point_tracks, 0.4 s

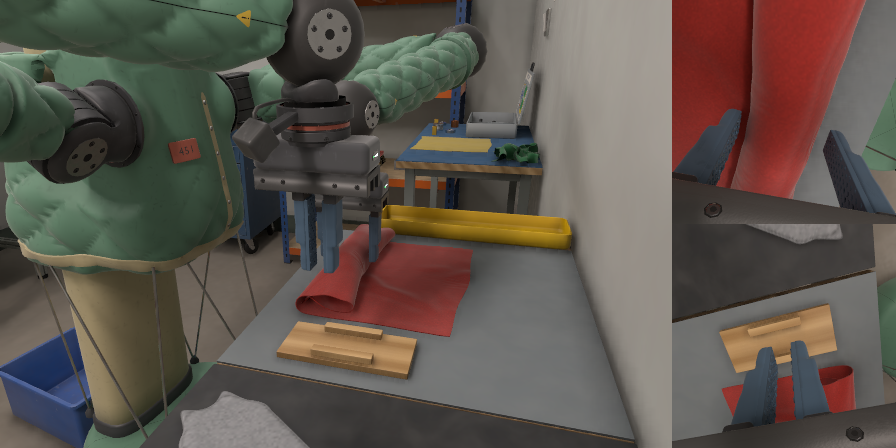R -16 34 491, 2 94 34, -95 -9 31, 13. L 21 40 753, 2 94 34, -95 -9 31, 66. Base. Camera 332, -2 -94 -34
0: (315.2, 137.1, 0.450)
1: (334.6, 258.3, 0.486)
2: (303.9, 254.6, 0.496)
10: (347.3, 173.2, 0.713)
11: (322.2, 246.1, 0.767)
12: (375.5, 252.1, 0.740)
base: (0.000, 0.000, 0.000)

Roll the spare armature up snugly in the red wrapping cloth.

0: (314.5, 136.5, 0.450)
1: (334.1, 257.7, 0.486)
2: (303.4, 254.0, 0.496)
10: (337.2, 147.5, 0.705)
11: (324.5, 224.1, 0.753)
12: (353.3, 226.9, 0.739)
